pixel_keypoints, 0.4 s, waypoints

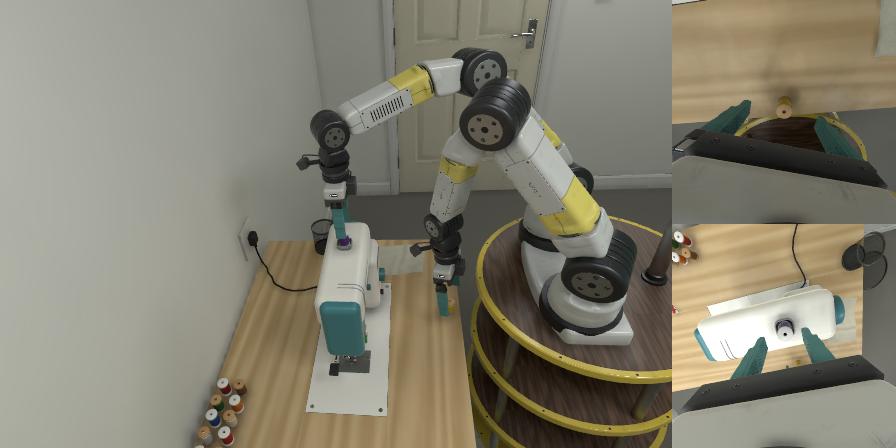R 16 2 1128, 11 78 61, 13 -62 77, 60. L 321 203 1258, 21 80 57, 43 -59 68, 110. Camera 1030, -11 -78 -61

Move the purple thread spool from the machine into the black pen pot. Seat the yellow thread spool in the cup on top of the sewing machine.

R501452515 L609568511
